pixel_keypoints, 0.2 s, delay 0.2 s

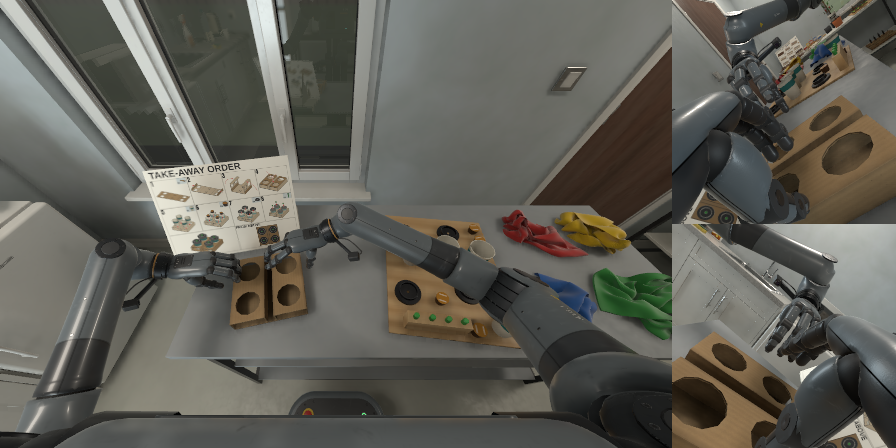R -129 110 624, -47 66 59, -86 -17 -49, 96, tips 17 -13 122, 29 105 124, 6 106 125, -13 40 67. L -298 155 612, 45 52 73, -87 45 21, 44, tips 17 -17 124, 26 -77 124, 6 -77 124, -15 -77 121. Base. Head 0 49. Camera 654, 0 -66 -75

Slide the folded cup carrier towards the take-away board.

R460526481465567481430565505t500511502i498486501m500485500r500500500 L349535508377575506398552526t500500500i500501500m500501500r500500500 B500500500 E500500
